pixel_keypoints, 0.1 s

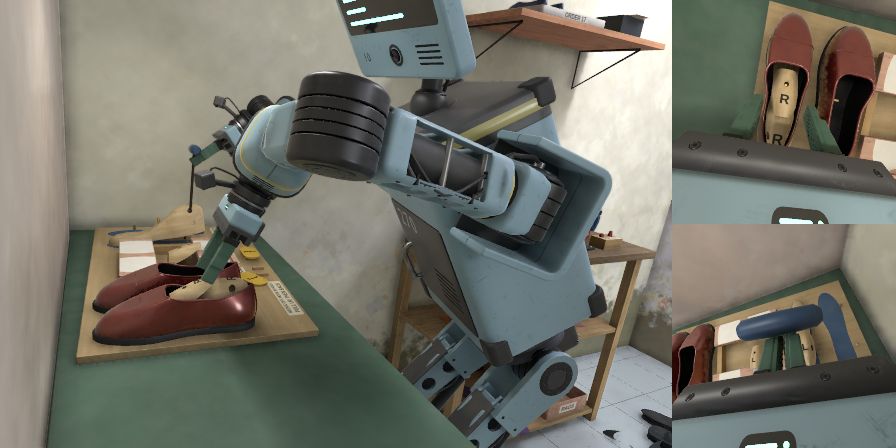R -343 -156 1159, -78 59 -19, -38 -21 90, 5. L -215 74 791, -51 86 5, -38 -28 88, 53. Base. Camera 423, 11 -96 -26

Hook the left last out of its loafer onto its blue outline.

R401364501361405504360405498 L407473500 B500500500
